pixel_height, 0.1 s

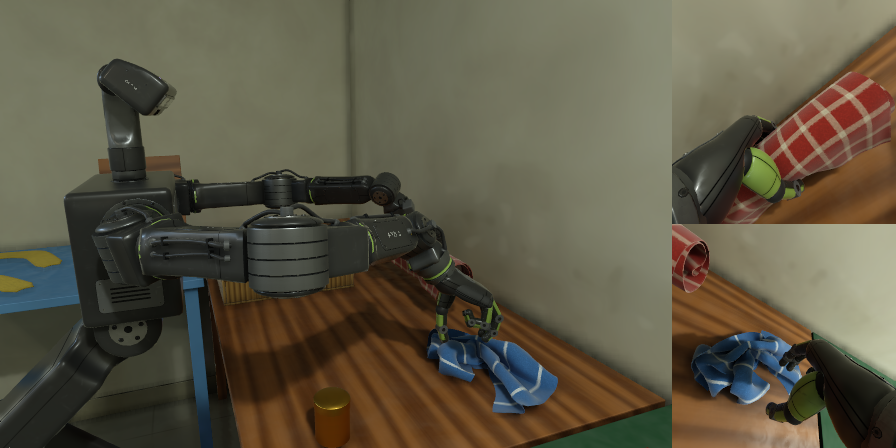R 224 395 759, 1 100 1, 100 -1 10, 58, tips 15 10 125, 24 83 125, 7 83 125, -10 40 66, -21 39 60. L 219 378 1104, 0 100 -1, -97 0 -25, 57, tips 18 -8 124, 21 -81 125, 3 -78 126, -13 -80 122, -28 -88 110. Base. Camera 488, 0 24 97, 100 2 0

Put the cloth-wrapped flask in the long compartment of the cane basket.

R463333092500500500501t500500500i500500500m500500500r500500500l500500500 L415247145500500501485t500457490i500524495m501519495r501506499l500502500 B500500500
